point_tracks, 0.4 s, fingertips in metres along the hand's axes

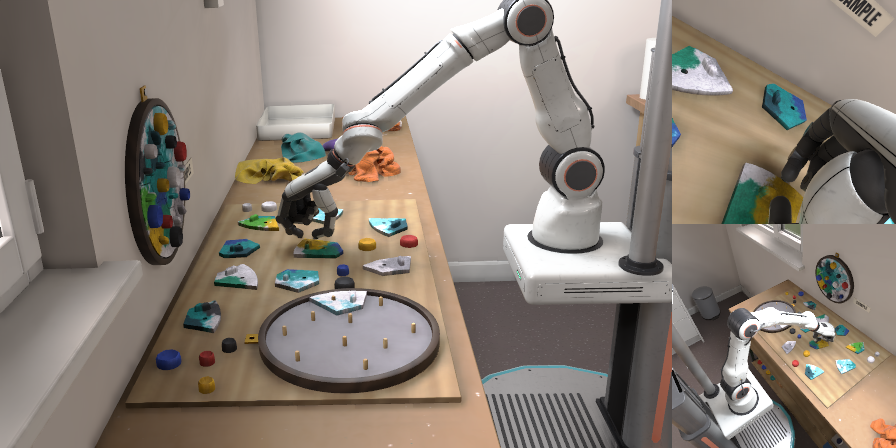R -65 33 1633, 4 93 37, -96 -7 28, 8, tips 24 46 155, 25 87 157, 9 62 106, -14 57 94, -30 55 84. Base. Camera 679, -4 -93 -37
0: (304.6, 189.2, 1.589)
1: (313.0, 237.5, 1.629)
2: (302.0, 236.7, 1.637)
3 thumb: (0.024, 0.046, 0.155)
4 index: (0.025, 0.087, 0.157)
5 middle: (0.009, 0.062, 0.106)
6 ring: (-0.014, 0.057, 0.094)
7 little: (-0.030, 0.055, 0.084)
base: (0.000, 0.000, 0.000)

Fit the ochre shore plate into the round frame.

0: (305.1, 197.4, 1.595)
1: (312.0, 245.2, 1.637)
2: (304.0, 244.6, 1.643)
3 thumb: (0.024, 0.051, 0.155)
4 index: (0.025, 0.080, 0.157)
5 middle: (0.009, 0.062, 0.105)
6 ring: (-0.014, 0.057, 0.093)
